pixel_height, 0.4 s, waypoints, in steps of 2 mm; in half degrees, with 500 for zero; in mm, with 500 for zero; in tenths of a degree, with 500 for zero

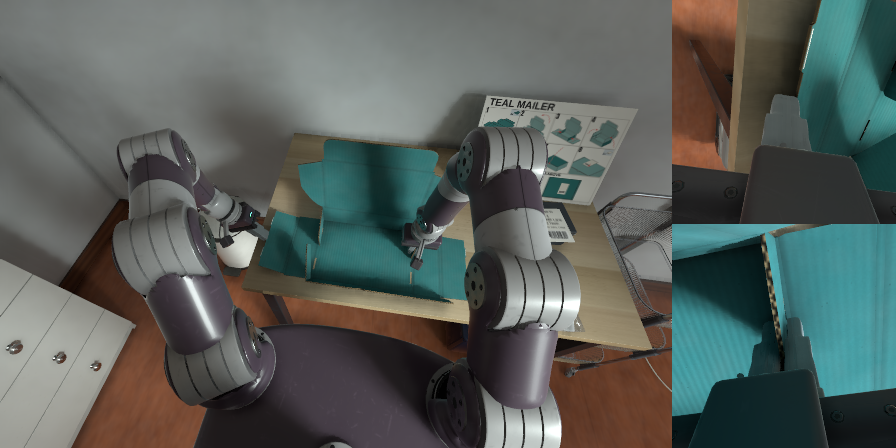R 226 761 418, 3 98 18, 99 0 -15, 8. L -216 760 464, 48 88 4, 87 -47 -13, 0. Base. Camera 1531, 0 83 55, 100 0 0

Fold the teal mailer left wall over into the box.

R411248382500498500492 L271230401503496484500 B500500500
